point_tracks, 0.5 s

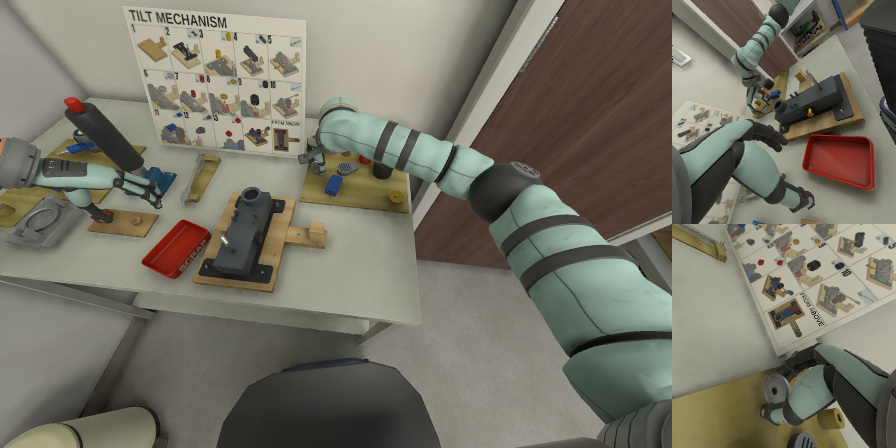R -49 -156 600, -3 53 85, -41 -78 47, 38, tips 13 13 105, 20 64 105, 5 64 105. L -360 -26 393, -3 53 85, -88 40 -28, 65, tips 13 -1 105, 20 -78 106, 5 -78 105. Base. Head -6 42. Camera 440, 3 -53 -85
0: (314.6, 124.2, 0.499)
1: (320.8, 171.9, 0.587)
2: (312.8, 157.6, 0.614)
3: (0.013, 0.013, 0.105)
4: (0.020, 0.064, 0.105)
5: (0.005, 0.064, 0.105)
10: (61.6, 154.6, 0.292)
11: (102.2, 217.8, 0.382)
12: (156.7, 199.6, 0.405)
13: (0.013, -0.001, 0.105)
14: (0.020, -0.078, 0.106)
15: (0.005, -0.078, 0.105)
base: (0.000, 0.000, 0.000)
head: (-0.106, 0.733)

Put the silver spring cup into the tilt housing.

0: (308.9, 117.4, 0.466)
1: (316.1, 166.8, 0.558)
2: (308.5, 156.2, 0.578)
3: (0.014, 0.026, 0.103)
4: (0.019, 0.055, 0.104)
5: (0.005, 0.056, 0.104)
10: (61.5, 154.6, 0.291)
11: (101.9, 217.8, 0.381)
12: (156.8, 199.5, 0.405)
13: (0.013, -0.001, 0.104)
head: (-0.105, 0.733)
